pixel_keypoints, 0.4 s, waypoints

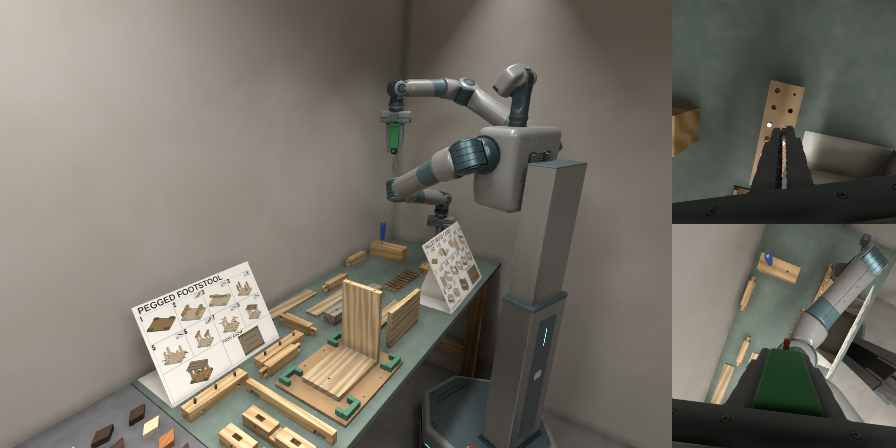R 261 -333 1723, 0 95 31, 93 12 -35, 42. L 531 121 2001, -1 95 31, 97 9 -25, 6. Base. Camera 823, 1 -95 -31

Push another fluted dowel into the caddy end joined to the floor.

R558347499551387498561388501 L581496444581531444579531442 B500500500
